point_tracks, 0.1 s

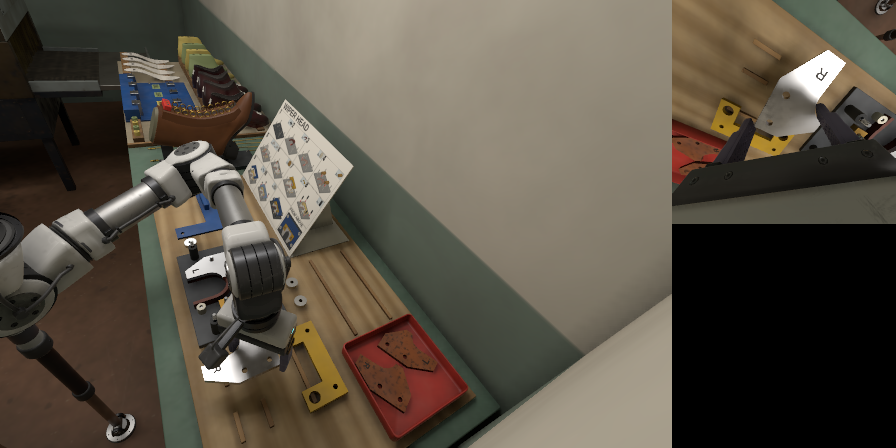R -135 226 544, -14 75 64, -95 -29 13, 85. Base. Camera 649, 15 -75 -65
0: (256.5, 313.7, 0.466)
1: (285.8, 363.1, 0.537)
2: (230.7, 342.1, 0.551)
base: (0.000, 0.000, 0.000)

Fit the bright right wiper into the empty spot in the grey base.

0: (247.2, 280.6, 0.501)
1: (273.0, 330.2, 0.572)
2: (226.2, 312.8, 0.584)
